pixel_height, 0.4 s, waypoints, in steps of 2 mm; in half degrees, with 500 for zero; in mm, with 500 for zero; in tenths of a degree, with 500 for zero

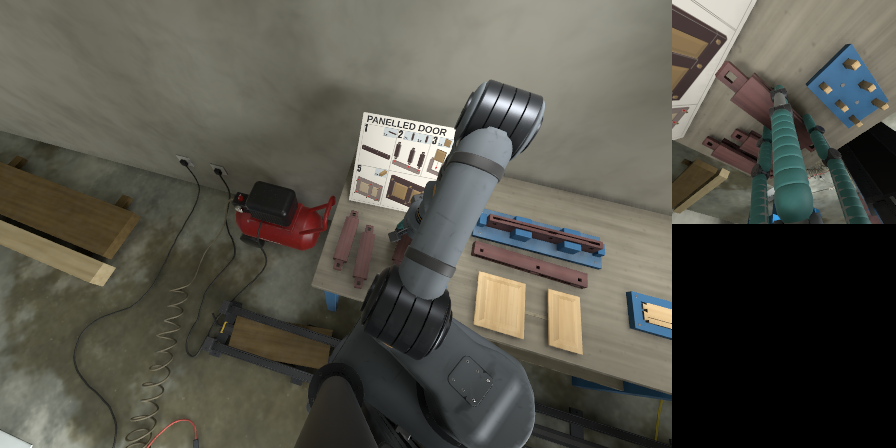R 228 838 317, 1 100 6, 93 1 -36, 64. Base. Camera 1720, 0 91 41, 100 0 0

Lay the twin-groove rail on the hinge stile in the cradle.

R454225473543483492486
